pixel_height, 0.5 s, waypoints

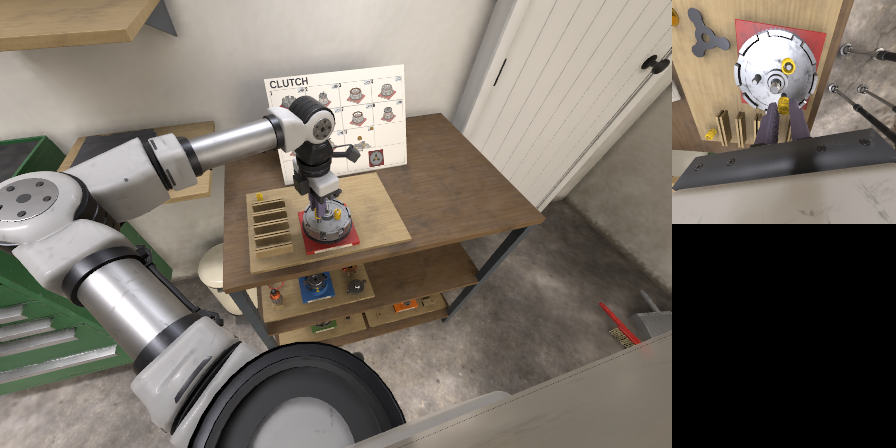R -43 466 431, 0 100 0, 57 0 -82, 16. Camera 582, 0 77 64, 100 0 0

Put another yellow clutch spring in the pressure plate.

R317212102500500500484
